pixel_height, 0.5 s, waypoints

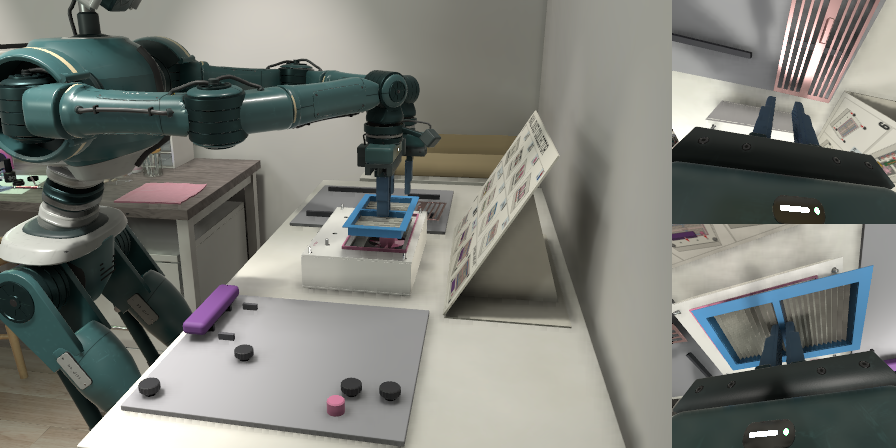R 79 336 1079, 0 100 0, -24 0 -97, 7. L 131 368 1327, -1 100 -8, 97 -1 -24, 24. Base. Camera 462, -1 32 95, 100 2 0

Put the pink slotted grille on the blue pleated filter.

R383211104500499500493 L419191062497501500499 B500500500
